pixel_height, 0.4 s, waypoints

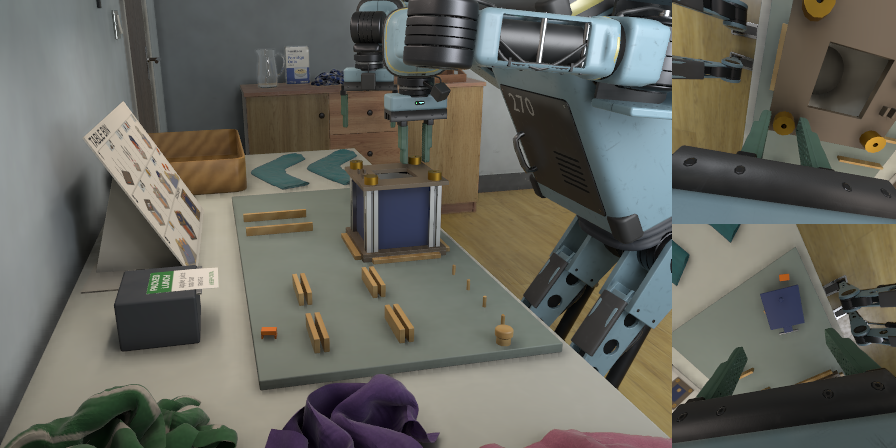R 71 252 1467, -1 100 -1, 99 1 -11, 98. L 148 278 1216, 0 100 0, -98 0 -20, 33. Base. Camera 449, -1 32 95, 100 2 0

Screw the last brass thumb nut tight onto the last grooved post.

R368121197 L414155171500413501500 B500500500
